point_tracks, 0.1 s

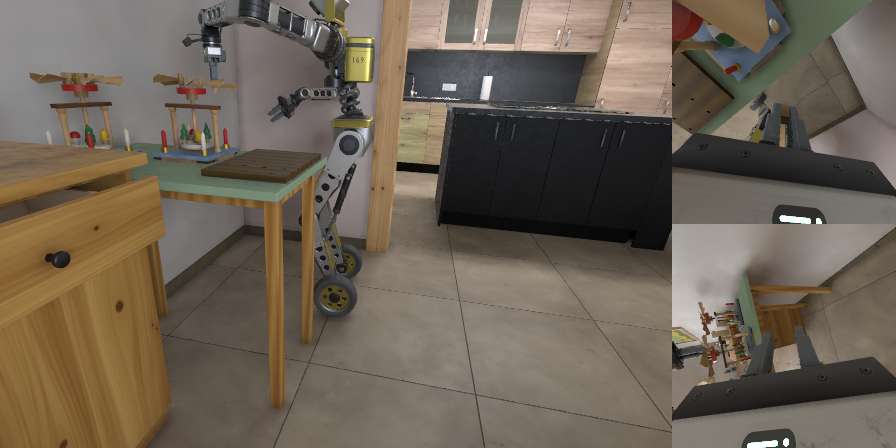R -313 -525 1787, -68 65 -34, 14 57 81, 30. L -447 -515 1344, -3 94 35, -43 -33 84, 10. Base. Camera 1032, 4 -93 -36
0: (288.8, 102.5, 1.828)
1: (269.6, 111.5, 1.767)
2: (272.5, 119.7, 1.807)
10: (210.7, 47.0, 1.302)
11: (213.0, 83.0, 1.357)
12: (214.3, 83.0, 1.331)
base: (0.000, 0.000, 0.000)

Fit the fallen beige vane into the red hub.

10: (204.6, 39.6, 1.243)
11: (207.4, 77.5, 1.293)
12: (209.0, 77.5, 1.277)
